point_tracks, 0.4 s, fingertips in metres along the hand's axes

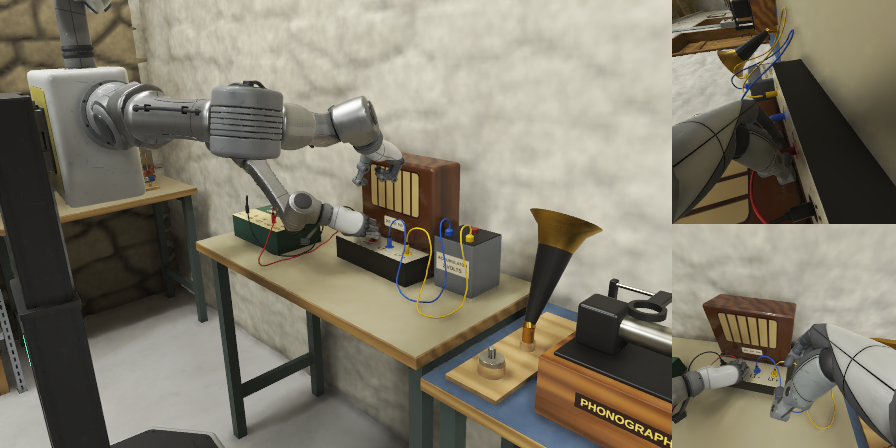R 86 -98 1271, -20 69 69, 87 -20 45, 20, tips 16 25 122, 17 76 123, 7 47 80, -11 44 71. L 108 32 1563, 65 23 72, -72 -12 69, 0, tips 18 -39 122, 19 -60 122, 7 -49 68, -11 -47 60. Base. Camera 610, -5 -95 -31
0: (385.1, 140.0, 1.188)
1: (364.5, 182.4, 1.262)
2: (378.9, 179.6, 1.280)
3 thumb: (0.016, 0.025, 0.122)
4 index: (0.017, 0.076, 0.123)
5 middle: (0.007, 0.047, 0.080)
6 ring: (-0.011, 0.044, 0.071)
10: (346.1, 224.6, 1.477)
11: (370.1, 233.8, 1.570)
12: (375.4, 234.7, 1.557)
13 thumb: (0.018, -0.039, 0.122)
14 index: (0.019, -0.060, 0.122)
15 middle: (0.007, -0.049, 0.068)
16 ring: (-0.011, -0.047, 0.060)
base: (0.000, 0.000, 0.000)

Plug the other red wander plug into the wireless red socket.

0: (386.3, 140.4, 1.189)
1: (365.5, 182.8, 1.263)
2: (380.0, 180.0, 1.281)
10: (346.1, 225.6, 1.478)
11: (370.0, 235.0, 1.571)
12: (375.3, 236.0, 1.557)
13 thumb: (0.021, -0.068, 0.107)
14 index: (0.025, -0.035, 0.104)
16 ring: (-0.012, -0.047, 0.059)
